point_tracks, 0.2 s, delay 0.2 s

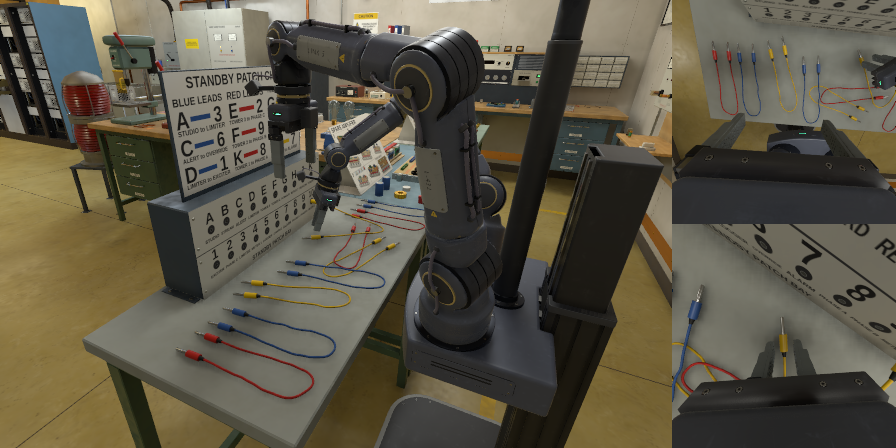R -61 2 1149, -28 89 35, -22 -42 88, 26. L -82 -123 752, 0 90 43, 44 -38 81, 110. Base. Camera 544, 1 -90 -43
0: (325.9, 188.3, 1.107)
1: (316.9, 227.0, 1.129)
2: (314.3, 220.7, 1.169)
10: (292.6, 101.7, 0.701)
11: (310.7, 155.6, 0.805)
12: (277.2, 171.5, 0.699)
base: (0.000, 0.000, 0.000)

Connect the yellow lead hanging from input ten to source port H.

0: (325.7, 197.9, 1.117)
1: (316.9, 235.9, 1.140)
2: (314.5, 229.4, 1.181)
10: (292.4, 101.8, 0.701)
11: (310.6, 155.7, 0.805)
12: (277.1, 171.5, 0.699)
